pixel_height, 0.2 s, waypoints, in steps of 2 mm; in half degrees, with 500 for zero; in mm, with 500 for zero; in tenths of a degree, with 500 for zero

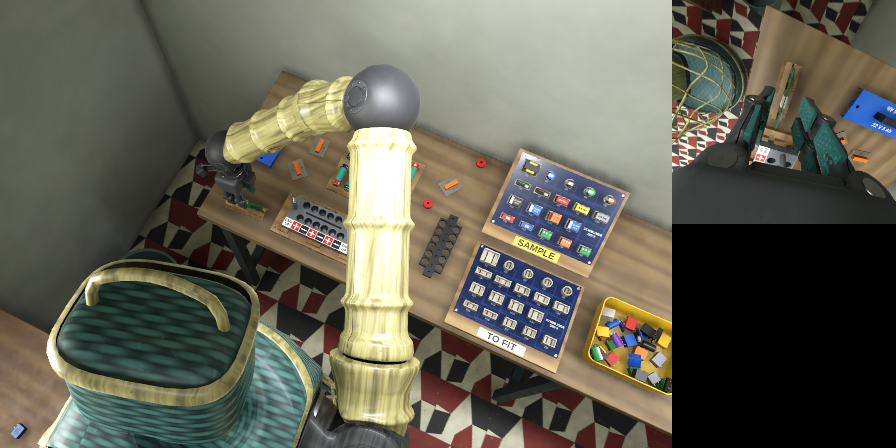R -225 1368 589, 0 100 0, 37 0 93, 34. Base. Camera 2269, 1 94 35, 100 -1 0

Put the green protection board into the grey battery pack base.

R241195441500500500490 B500500500
